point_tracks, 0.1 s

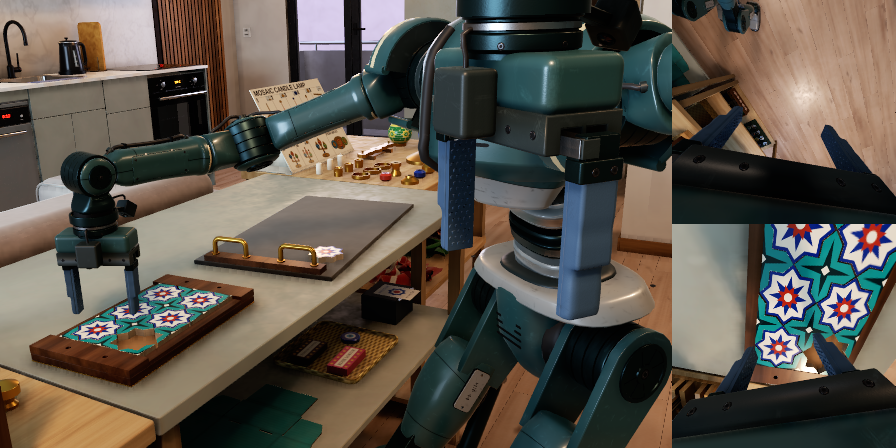R -358 126 1055, 2 95 30, 100 0 -5, 78. L 104 20 406, 3 96 29, 36 26 -89, 110. Base. Camera 479, -3 -96 -29
0: (95.1, 230.4, 1.019)
1: (73.8, 303.7, 1.058)
2: (135.6, 304.0, 1.053)
10: (518.9, 50.3, 0.371)
11: (583.9, 296.3, 0.347)
12: (452.6, 228.0, 0.464)
base: (0.000, 0.000, 0.000)

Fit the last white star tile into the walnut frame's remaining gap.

0: (123.1, 217.0, 1.049)
1: (101.8, 289.2, 1.087)
2: (162.2, 288.7, 1.082)
10: (518.8, 50.0, 0.371)
11: (583.7, 295.8, 0.348)
12: (452.5, 227.8, 0.464)
